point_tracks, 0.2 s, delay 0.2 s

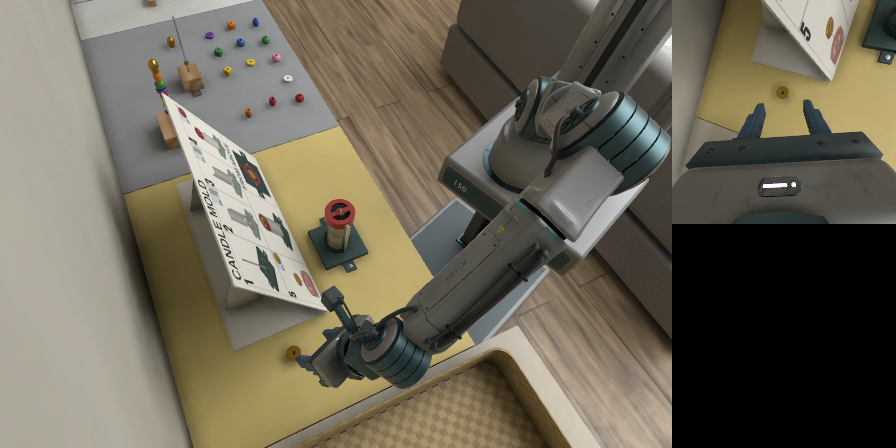R -32 208 773, -49 21 85, 67 -53 51, 55. Camera 873, 4 -52 -85
0: (353.0, 349.0, 0.671)
1: (300.0, 362.5, 0.754)
2: (330.8, 332.6, 0.792)

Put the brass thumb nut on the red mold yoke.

0: (341.5, 358.3, 0.719)
1: (293.6, 370.4, 0.803)
2: (317.3, 335.4, 0.837)
